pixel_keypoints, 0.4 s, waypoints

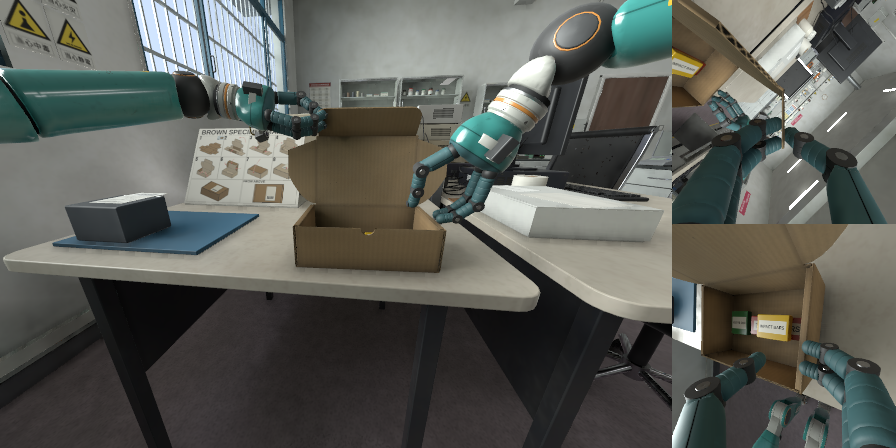R 154 -28 369, -47 73 50, 88 43 20, 37, tips 0 -29 146, 12 28 147, -12 24 143. L -33 -208 431, 99 10 12, 4 -91 40, 0, tips 0 7 145, 12 -9 147, -12 -8 146. Base. Head 7 18. Camera 187, 0 -95 -31

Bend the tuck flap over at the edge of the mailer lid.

R648387510578473507603494505t500504499i500499500m500503503 L419324502483329511482351493t500516500i500488500m500486501 B501500500 E500500
